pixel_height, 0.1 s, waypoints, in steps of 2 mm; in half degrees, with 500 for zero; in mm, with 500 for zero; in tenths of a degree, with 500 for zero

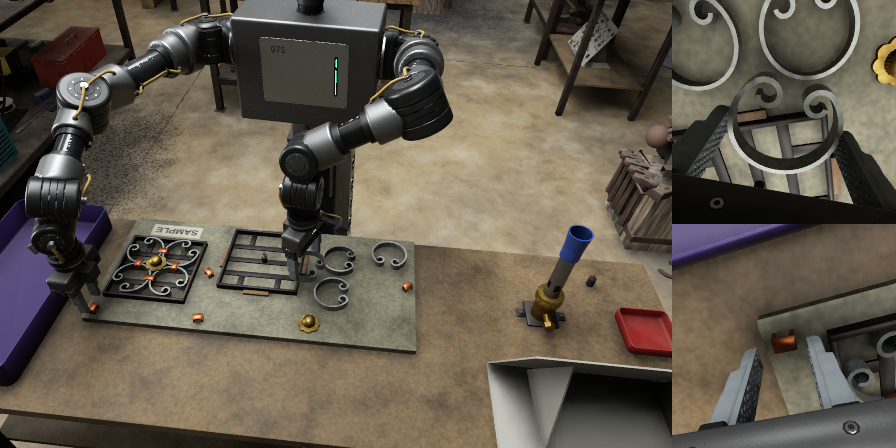R -520 879 686, 0 100 0, 14 0 99, 38. L -51 846 777, 1 100 0, -48 0 -88, 86. Base. Camera 1798, 2 68 73, 100 -2 0

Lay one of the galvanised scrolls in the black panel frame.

R088298460500499500500 L283256475500533501489 B500500501
